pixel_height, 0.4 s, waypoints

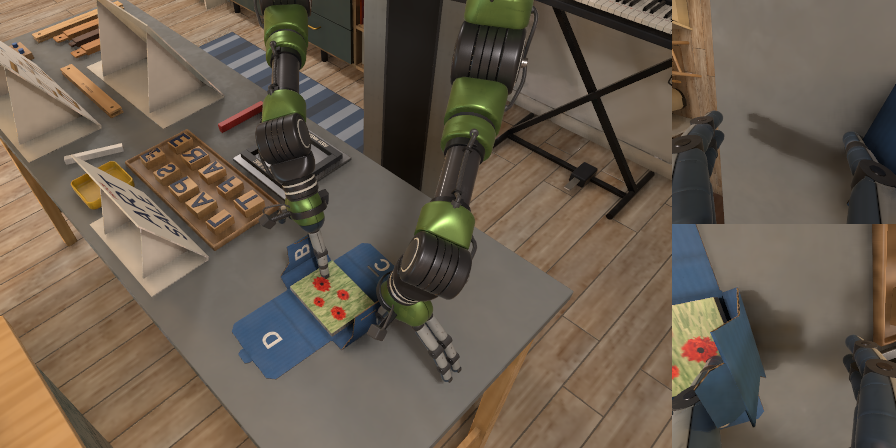R -88 807 682, -8 99 12, -52 -15 84, 126, tips 0 -75 145, 12 74 147, -12 73 147. L 102 808 450, 18 97 -17, -70 24 67, 126, tips 0 75 145, 12 -74 147, -12 -74 147. Base. Camera 845, -3 74 67, 100 3 0

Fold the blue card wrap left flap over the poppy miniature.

R304242034503500501500t500500500i500500500m500500500 L409342036500500500500i500499500 B500500500
